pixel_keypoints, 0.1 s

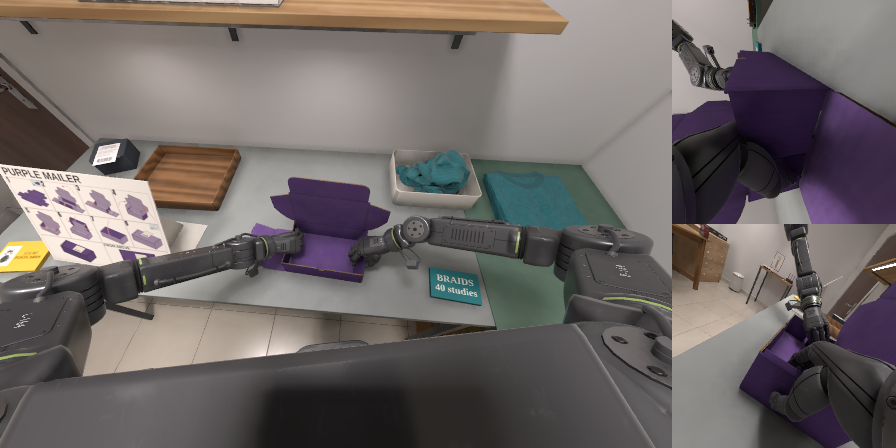R 77 120 667, -19 67 72, -98 -21 -7, 17, tips 14 28 102, 18 57 104, 4 59 104, -11 60 102, -23 58 92. L -127 51 731, 11 -23 97, -99 -7 10, 0, tips 10 -26 103, 17 -36 103, 3 -37 105, -10 -39 100, -22 -40 91. Base. Head -6 57. Camera 663, 0 -54 -84

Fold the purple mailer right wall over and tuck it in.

R538524508528560506522559507t499511497i500488497m500496500r500499500l500499500 L448541503t504472487i497517489m502507496r500500500l500500500 B500500500
